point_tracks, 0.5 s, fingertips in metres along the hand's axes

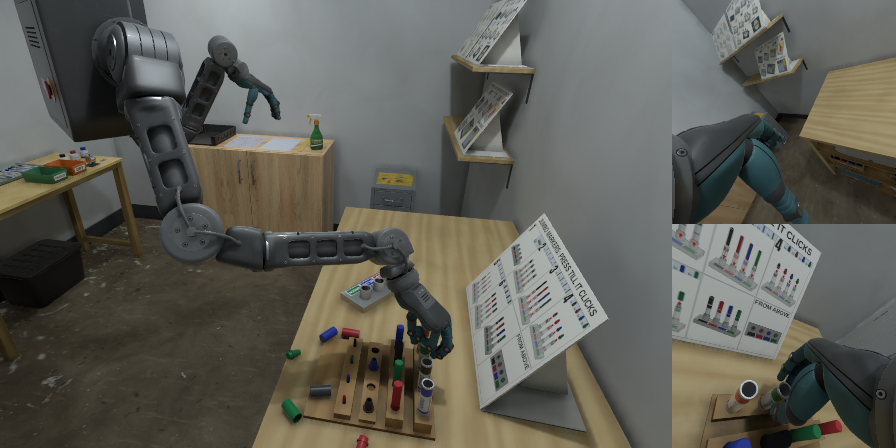R 183 246 787, -3 89 45, 76 31 -57, 33, tips 15 23 124, 24 71 126, 7 71 125, -10 40 66. L -235 -337 1228, -2 90 44, -76 28 -59, 96, tips 15 12 123, 21 -106 124, 4 -106 125, -13 -107 122. Camera 669, 2 -90 -44
0: (432.8, 295.9, 0.734)
1: (413.2, 337.4, 0.802)
2: (436.4, 349.9, 0.772)
3 thumb: (0.015, 0.023, 0.124)
4 index: (0.024, 0.071, 0.126)
5 middle: (0.007, 0.071, 0.125)
6 ring: (-0.010, 0.040, 0.066)
10: (258.5, 76.9, 1.174)
11: (244.8, 119.2, 1.193)
12: (276.5, 115.0, 1.262)
13 thumb: (0.015, 0.012, 0.123)
14 index: (0.021, -0.106, 0.124)
15 middle: (0.004, -0.106, 0.125)
16 ring: (-0.013, -0.107, 0.122)

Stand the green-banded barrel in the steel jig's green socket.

0: (432.8, 296.0, 0.734)
1: (415.5, 338.7, 0.800)
2: (433.9, 348.6, 0.776)
3 thumb: (0.015, 0.028, 0.124)
4 index: (0.024, 0.064, 0.125)
5 middle: (0.007, 0.065, 0.125)
